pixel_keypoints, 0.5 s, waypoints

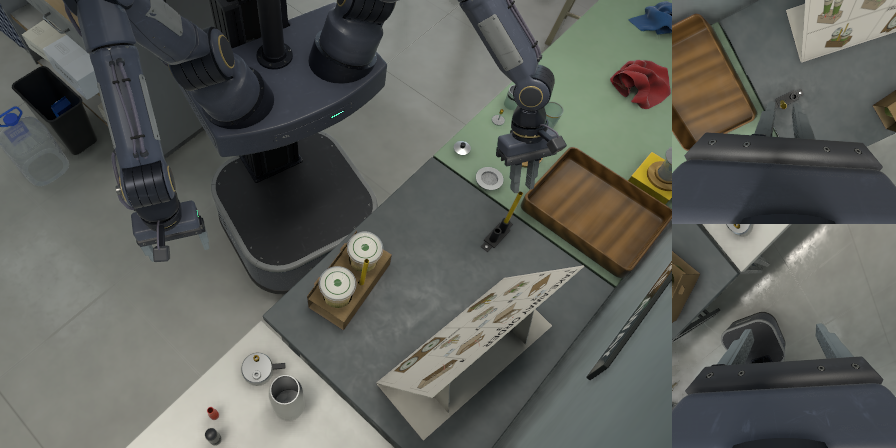R -301 47 1134, -1 50 87, -97 22 -13, 90. L 395 -84 1253, 10 77 62, -96 24 -14, 24. Base. Camera 1911, 1 -49 -87

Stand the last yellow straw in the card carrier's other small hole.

R328488500 L686394528671468526691460527 B500500500
